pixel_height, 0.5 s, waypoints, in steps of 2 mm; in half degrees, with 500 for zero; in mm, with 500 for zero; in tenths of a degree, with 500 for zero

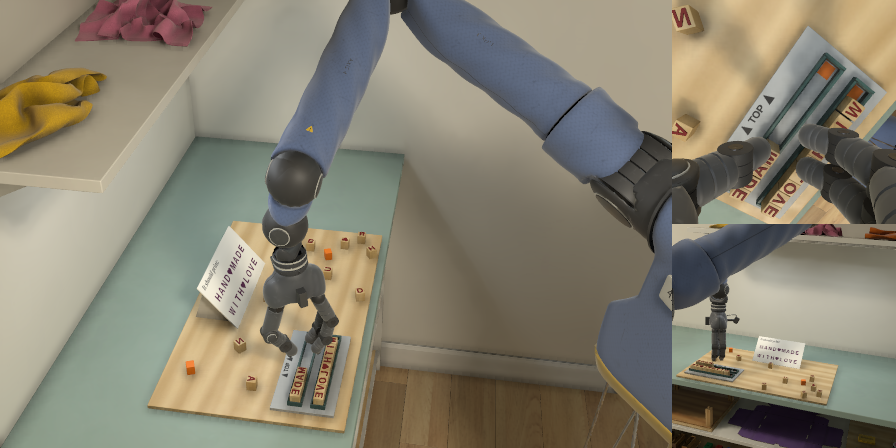R -54 1038 1123, 9 100 -1, 92 -8 39, 21, tips 0 -23 176, 15 21 178, -15 22 178. Base. Camera 1920, 0 57 82, 100 -1 0

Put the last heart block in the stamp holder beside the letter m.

R320284441500432503500t500500500i500500500m500500499 B500500500
